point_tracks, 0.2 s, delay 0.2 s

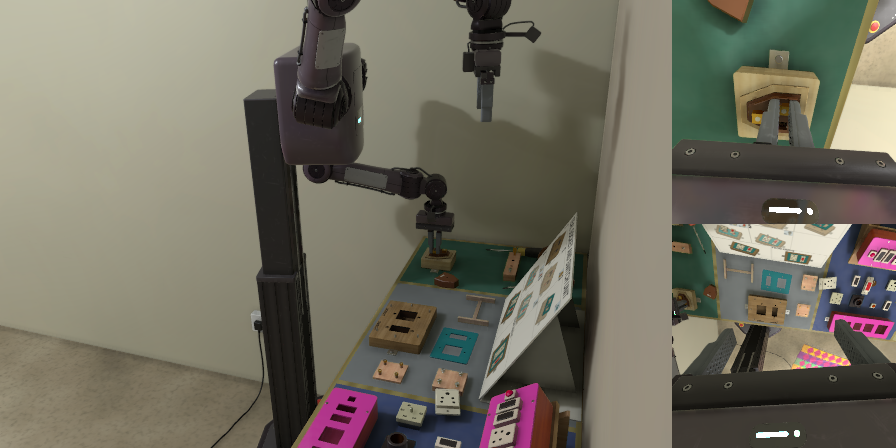R 302 -234 1216, 5 92 38, -15 39 -91, 110. L 312 79 1884, 5 92 39, -93 -10 36, 10. Base. Camera 870, -6 -92 -38
0: (485.5, 47.2, 1.170)
1: (480.7, 101.6, 1.276)
2: (485.5, 115.2, 1.157)
10: (434.2, 212.8, 1.837)
11: (429.2, 247.5, 1.889)
12: (438.5, 248.5, 1.878)
base: (0.000, 0.000, 0.000)

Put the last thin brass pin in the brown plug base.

0: (485.4, 47.1, 1.170)
1: (480.6, 101.5, 1.276)
2: (485.3, 115.1, 1.157)
10: (434.5, 210.4, 1.834)
11: (427.0, 244.9, 1.888)
12: (441.1, 246.5, 1.872)
